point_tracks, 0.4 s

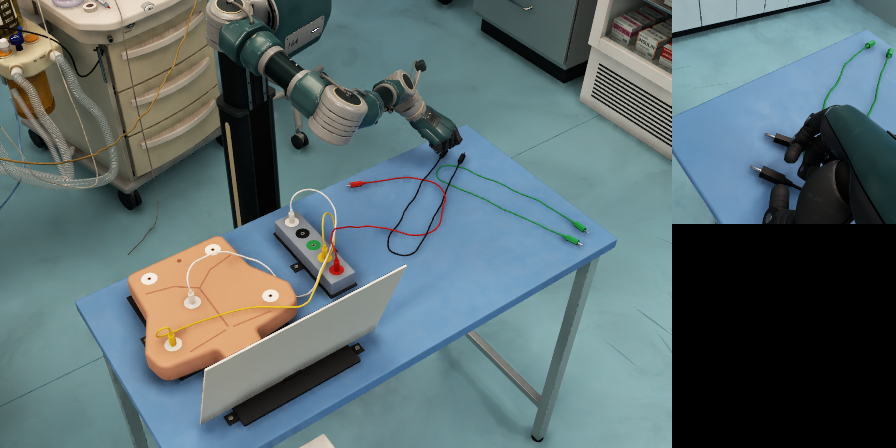R 262 -205 2089, 12 44 89, 89 36 -30, 11, tips 17 28 107, 17 66 108, 6 43 74, -10 41 66, -21 40 60. Base. Camera 1340, -1 -72 -69
0: (438.4, 115.0, 1.982)
1: (433.2, 139.6, 2.093)
2: (444.7, 143.7, 2.084)
3: (0.017, 0.028, 0.107)
4: (0.017, 0.066, 0.108)
5: (0.006, 0.043, 0.074)
6: (-0.010, 0.041, 0.066)
7: (-0.021, 0.040, 0.060)
base: (0.000, 0.000, 0.000)

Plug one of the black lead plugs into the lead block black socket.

0: (438.1, 119.3, 1.991)
1: (433.1, 143.7, 2.102)
2: (444.4, 147.7, 2.092)
4: (0.018, 0.065, 0.108)
7: (-0.021, 0.040, 0.059)
